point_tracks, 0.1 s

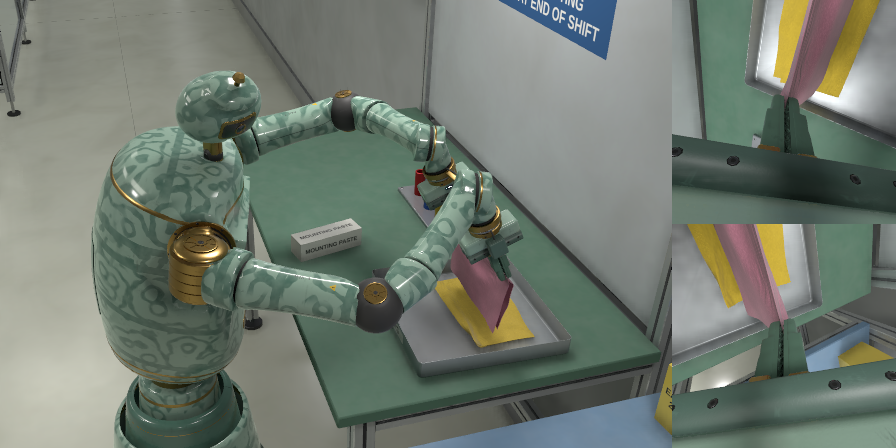R 328 95 1545, 39 73 56, 89 -46 -1, 2. L 274 -10 1724, 40 74 54, -88 47 1, 3. Base. Camera 1048, 0 -86 -50
0: (484.9, 226.6, 1.478)
1: (497.0, 273.9, 1.545)
2: (507.1, 268.6, 1.545)
10: (441.9, 176.2, 1.660)
11: (455.3, 221.0, 1.724)
12: (464.5, 216.1, 1.724)
base: (0.000, 0.000, 0.000)

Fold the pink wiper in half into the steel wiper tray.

0: (500.5, 231.7, 1.492)
1: (512.9, 277.8, 1.560)
2: (522.0, 272.8, 1.559)
10: (454.7, 182.4, 1.673)
11: (467.4, 226.3, 1.739)
12: (477.2, 221.0, 1.739)
